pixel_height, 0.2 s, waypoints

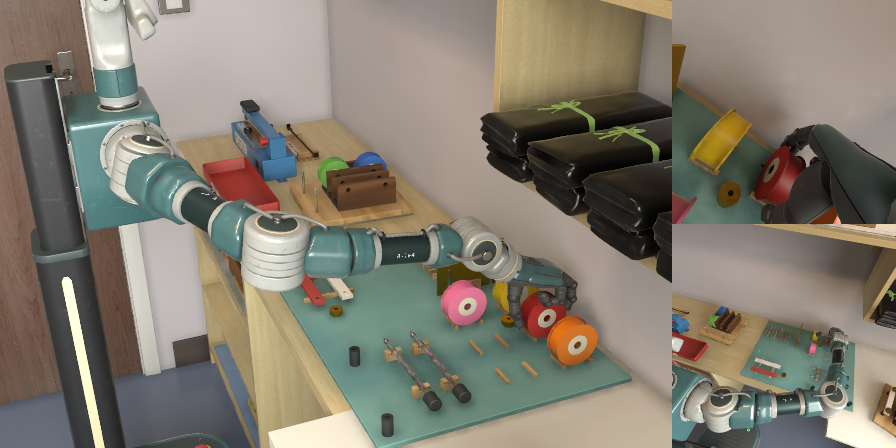R 320 780 1269, 20 98 7, 92 -21 33, 74, tips 15 4 124, 24 93 125, 6 93 125, -10 40 66, -22 39 60. Base. Camera 833, -2 43 90, 100 4 0

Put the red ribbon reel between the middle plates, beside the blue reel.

R540310053500500500483t500508501i499493501m500494500r500500497l501500497 B500500500
